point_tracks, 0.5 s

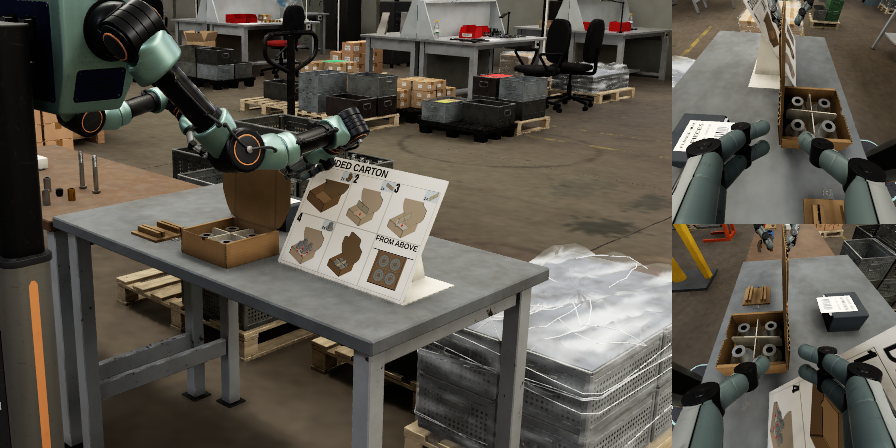R -98 -126 2232, -57 43 70, 71 -18 68, 29, tips 0 -23 145, 12 22 147, -12 22 147. L -337 -194 2455, 56 75 -36, -70 19 -69, 28, tips 0 23 145, 12 -22 147, -12 -22 147. Base. Camera 1548, 1 -96 -28
0: (322.5, 149.4, 2.148)
1: (288.7, 174.1, 2.215)
2: (302.9, 171.3, 2.249)
3: (0.000, -0.023, 0.145)
4: (0.012, 0.022, 0.147)
5: (-0.012, 0.022, 0.147)
10: (191.6, 122.0, 2.498)
11: (206.3, 154.0, 2.438)
12: (220.2, 151.7, 2.472)
13: (0.000, 0.023, 0.145)
14: (0.012, -0.022, 0.147)
15: (-0.012, -0.022, 0.147)
base: (0.000, 0.000, 0.000)

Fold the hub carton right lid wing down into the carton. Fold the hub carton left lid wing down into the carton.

0: (312.1, 159.5, 2.192)
1: (281.3, 183.1, 2.264)
2: (291.3, 181.2, 2.288)
3: (0.000, -0.017, 0.145)
4: (0.012, 0.015, 0.147)
5: (-0.012, 0.015, 0.147)
10: (201.3, 136.4, 2.477)
11: (219.1, 168.5, 2.423)
12: (228.3, 166.8, 2.446)
13: (0.000, 0.014, 0.143)
14: (0.012, -0.013, 0.145)
15: (-0.012, -0.013, 0.145)
base: (0.000, 0.000, 0.001)
